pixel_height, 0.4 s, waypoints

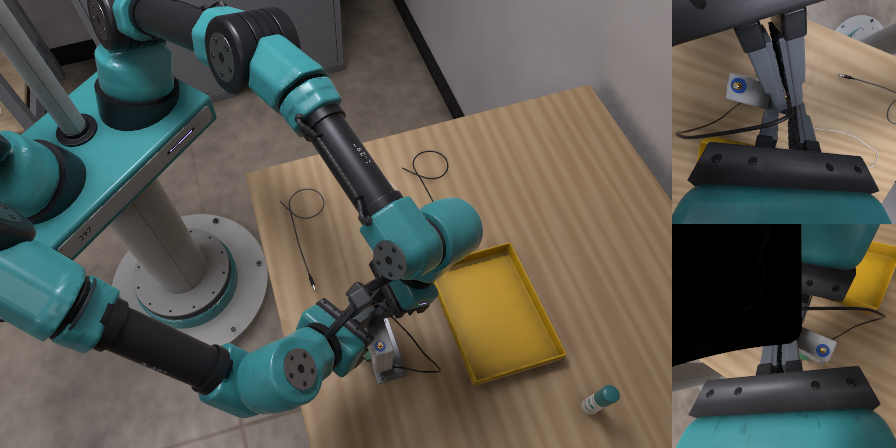R -6 792 294, 54 57 62, 75 0 -66, 2. L 24 808 317, -43 88 -18, -39 0 92, 16. Camera 939, -5 87 50, 100 6 0

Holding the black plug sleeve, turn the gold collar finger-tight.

R361315146500500500498 L375299131500429500507
